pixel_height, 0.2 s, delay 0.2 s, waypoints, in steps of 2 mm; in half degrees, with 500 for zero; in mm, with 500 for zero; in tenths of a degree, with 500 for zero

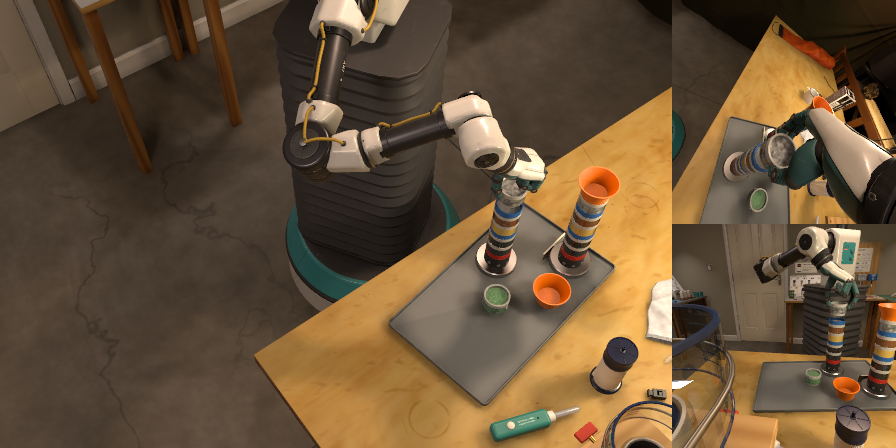R 308 1241 962, 0 100 0, 92 0 39, 49, tips 15 14 124, 24 79 125, 6 79 125, -10 43 56, -22 42 51. Base. Camera 2257, -3 82 58, 100 3 0

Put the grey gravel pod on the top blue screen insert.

R511191501500500500486t501514498i498492499m500492498r500500500l501499501 B500500501
